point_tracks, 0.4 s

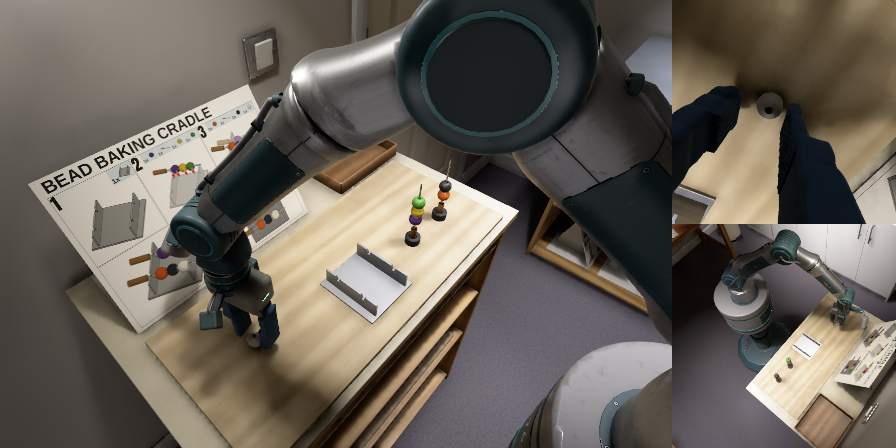R -150 170 694, 1 70 71, -88 -33 34, 38. Camera 661, -2 -71 -71
0: (231.2, 282.0, 0.609)
1: (259.1, 332.8, 0.684)
2: (231.1, 318.4, 0.704)

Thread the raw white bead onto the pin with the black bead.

0: (235.0, 291.4, 0.627)
1: (261.3, 340.3, 0.702)
2: (233.9, 326.1, 0.722)
